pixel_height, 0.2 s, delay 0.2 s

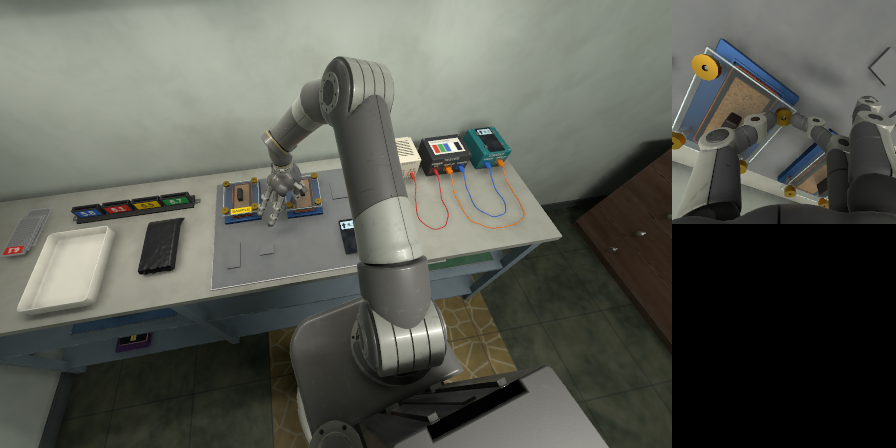R -175 824 624, -4 100 -4, -72 -6 -69, 18, tips 0 -22 175, 30 103 174, 0 19 177, -30 107 171. Camera 895, 0 84 54, 100 0 0

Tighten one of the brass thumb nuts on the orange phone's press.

R288202069500536500482t500521492i500505497m500468485r500493503
